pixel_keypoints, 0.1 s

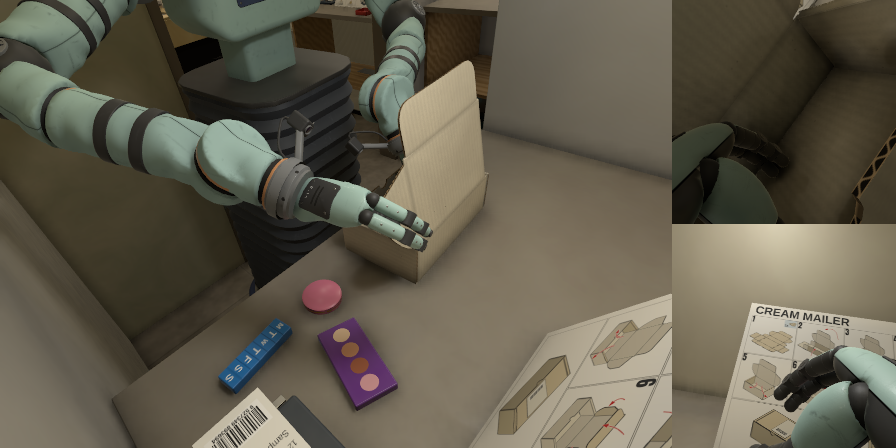R 73 6 411, 82 37 44, 40 18 -90, 40, tips 13 13 104, 18 66 105, 3 66 105. L 153 -17 672, 13 76 63, -60 -45 66, 64, tips 13 -1 104, 18 -78 105, 3 -78 104. Base. Camera 1286, -12 -76 -63

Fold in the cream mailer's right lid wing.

R475437499557501494587516504t500500500i500500500m500500500 L588400512570475508604504514t500500500i501500500m501501502 B500500500
